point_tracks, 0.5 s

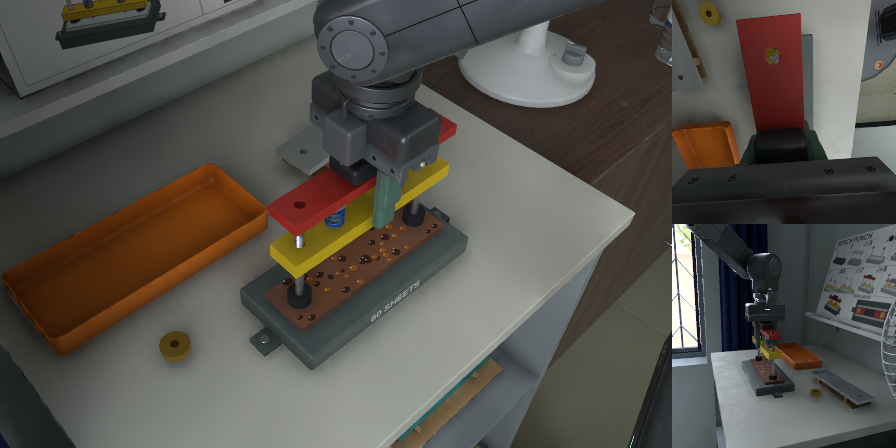R 28 -23 657, -4 69 73, 68 55 -48, 36. Camera 576, 3 -69 -73
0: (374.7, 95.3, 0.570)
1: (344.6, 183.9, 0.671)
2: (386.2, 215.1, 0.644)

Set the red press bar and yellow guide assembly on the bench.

0: (386.8, 42.2, 0.528)
1: (356.7, 147.8, 0.627)
2: (393.4, 173.8, 0.605)
